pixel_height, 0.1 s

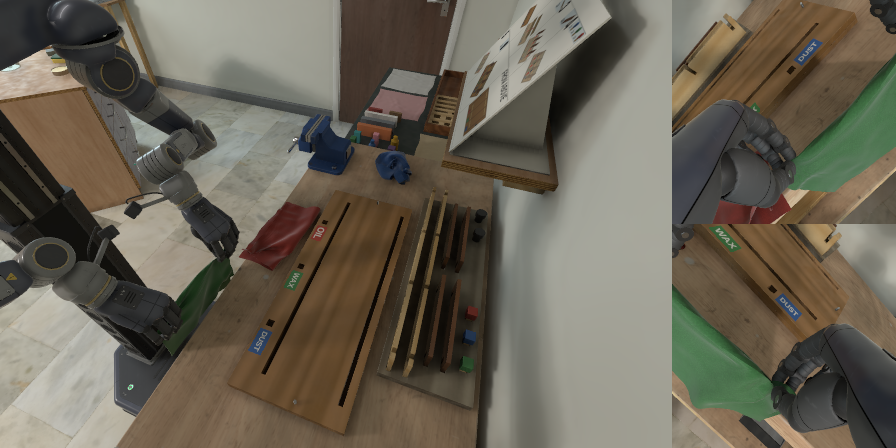R -342 635 307, 0 100 0, 99 0 -12, 0, tips 16 46 121, 21 61 124, 4 60 124, -13 57 122, -28 59 109. L -278 635 484, 0 100 0, -83 0 56, 0, tips 16 -47 120, 21 -61 125, 4 -59 124, -13 -56 122, -28 -58 109. Base. Camera 720, 1 74 68, 100 -1 0

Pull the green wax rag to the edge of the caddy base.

R165322084500500500500t501509496i500492497m500497499r500500500l500500500 L217253084500500500501t501492497i500509497m500502499r500500500l500499500 B500500500
